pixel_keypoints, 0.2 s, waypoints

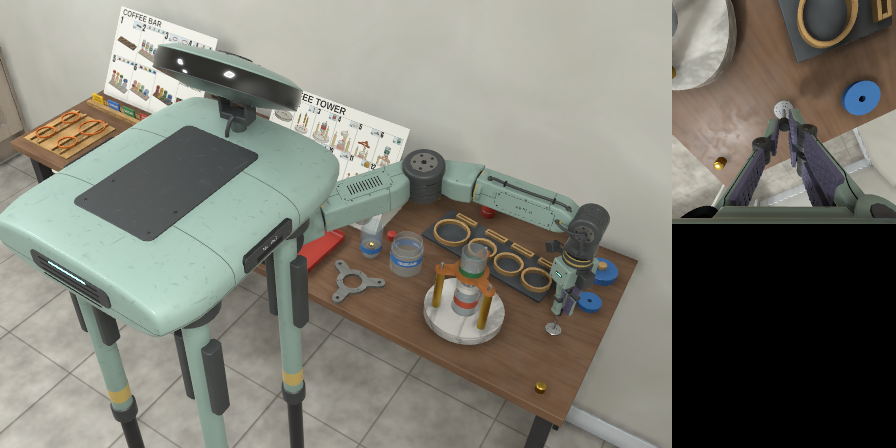R 514 186 1566, -2 75 66, 89 -28 34, 12. Base. Camera 1253, 2 -75 -66

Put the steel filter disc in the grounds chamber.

R737558493720616494728611493
